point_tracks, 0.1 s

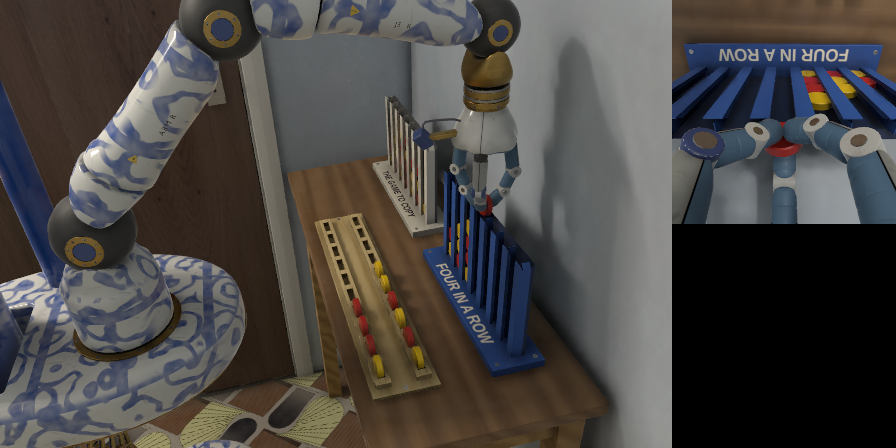R 214 -37 871, 10 83 55, 31 -55 78, 8, tips 0 -10 145, 9 3 144, -14 8 147. Base. Camera 1425, -9 -83 -54
0: (484.1, 122.8, 0.805)
1: (479.6, 203.1, 0.860)
2: (481.8, 193.4, 0.882)
3: (0.000, -0.010, 0.145)
4: (0.009, 0.003, 0.144)
5: (-0.014, 0.008, 0.147)
base: (0.000, 0.000, 0.000)

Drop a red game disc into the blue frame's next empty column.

0: (483.4, 124.9, 0.808)
1: (478.8, 205.3, 0.862)
2: (481.3, 194.7, 0.885)
3: (0.000, -0.011, 0.145)
4: (0.010, 0.004, 0.144)
5: (-0.014, 0.009, 0.146)
